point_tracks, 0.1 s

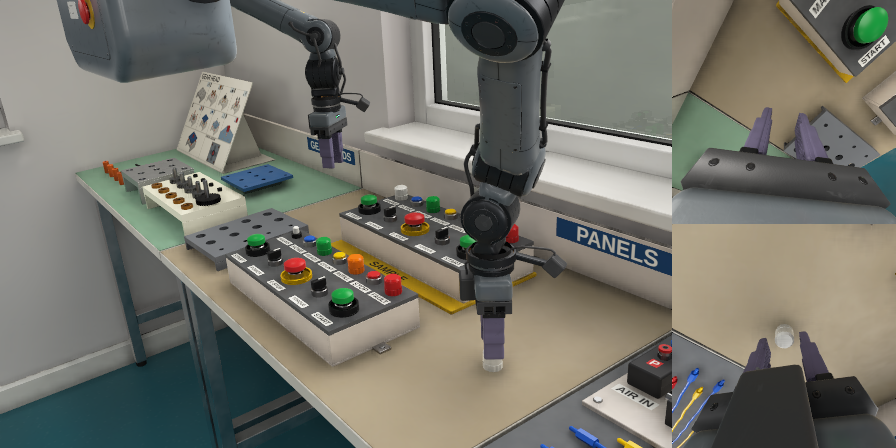R 236 176 997, 10 92 37, 13 -38 91, 43. L -8 -151 1574, 10 92 37, -45 38 -81, 34. Base. Camera 601, -10 -92 -37
0: (490.3, 268.7, 0.953)
1: (493.2, 351.9, 0.968)
2: (489.4, 328.9, 1.026)
10: (326.5, 109.6, 1.529)
11: (326.4, 162.8, 1.552)
12: (336.9, 155.9, 1.596)
base: (0.000, 0.000, 0.000)

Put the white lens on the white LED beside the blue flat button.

0: (489.8, 277.9, 0.959)
1: (491.5, 352.7, 0.993)
2: (490.1, 344.1, 1.014)
